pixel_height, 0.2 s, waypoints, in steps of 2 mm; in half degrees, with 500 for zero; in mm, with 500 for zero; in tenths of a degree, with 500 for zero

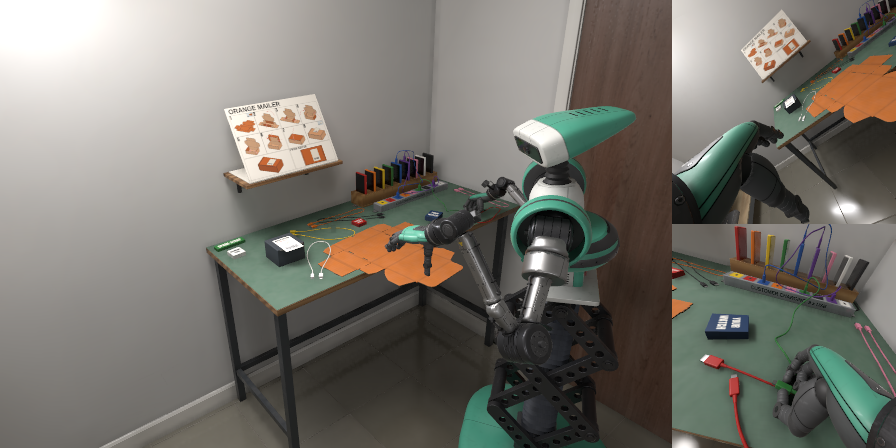R 575 913 2007, -36 91 -19, -48 0 88, 2, tips 18 35 107, 18 60 108, 7 43 70, -10 40 62, -21 40 56. L 179 635 1137, -16 96 22, 59 27 -76, 96, tips 15 12 123, 21 -106 124, 4 -106 125, -13 -107 122, -28 -104 102. Base. Camera 1763, -2 42 91, 100 4 0

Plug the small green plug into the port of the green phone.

R469216426500500500498t500501499i500496499m500500500r500500500l501500499 L411258564 B500500500
